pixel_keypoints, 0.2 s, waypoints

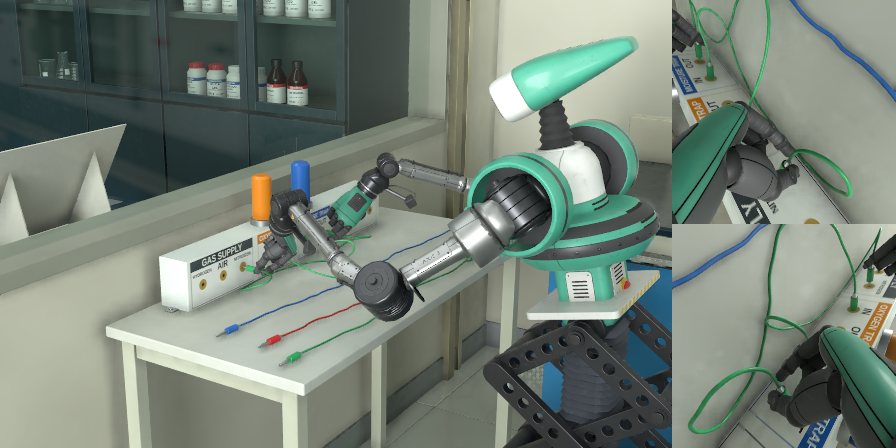R 8 25 2479, -39 52 76, -52 55 -65, 5, tips 16 33 124, 16 60 125, 7 45 63, -10 43 56, -22 41 51. L -169 103 2220, -68 65 34, -52 -9 -85, 2, tips 16 -35 124, 18 -60 126, 6 -45 63, -10 -43 56, -22 -42 51. Base. Camera 1574, 0 -96 -29

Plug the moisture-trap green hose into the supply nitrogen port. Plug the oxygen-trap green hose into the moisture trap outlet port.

R521476501505508502499519500t500500500i500502501m500499504r500498506l501497503 L460516501421567499429568502t500502500i498499500m500501507r500501504l500501503
